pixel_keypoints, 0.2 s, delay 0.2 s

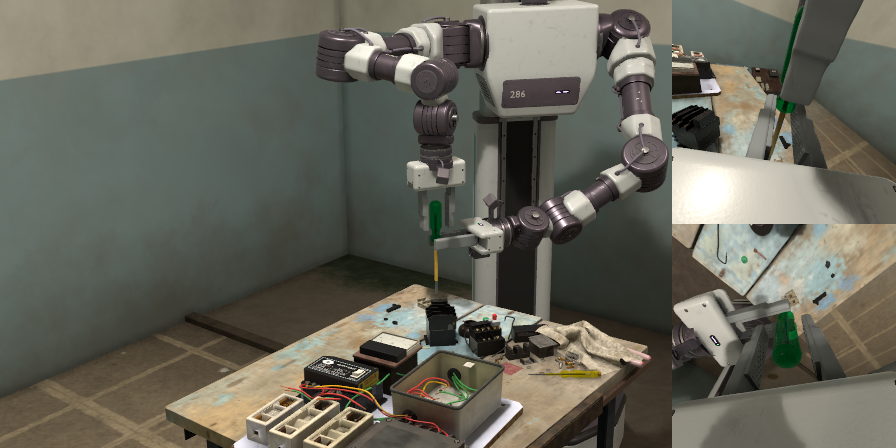R 205 7 1837, 5 96 29, -95 13 -29, 44. L 193 39 1841, -95 13 -29, -31 -27 91, 20. Camera 1365, -4 -95 -30

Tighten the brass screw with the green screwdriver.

R598418500604503497594505503 L645515500591525495595529505
